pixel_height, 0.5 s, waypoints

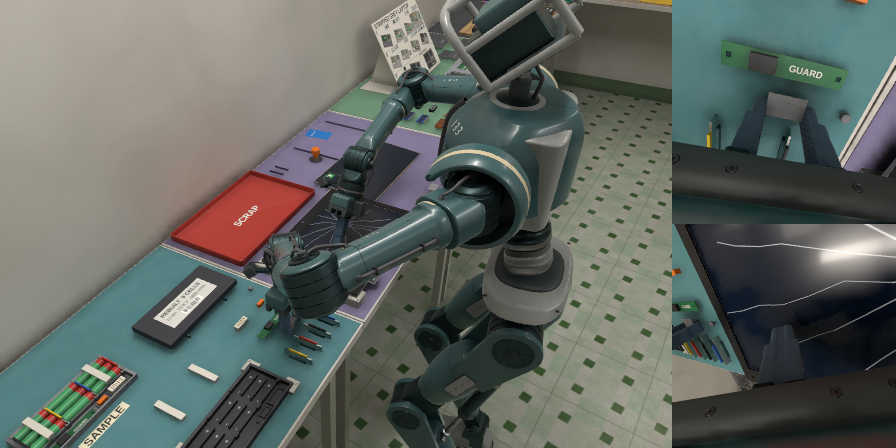R -1 879 1097, -24 87 -43, 41 49 77, 0. L -103 917 864, 0 100 0, 48 0 88, 35. Base. Camera 937, 0 60 80, 100 1 0

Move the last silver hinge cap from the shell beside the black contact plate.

R337241058 L291323014500500500465
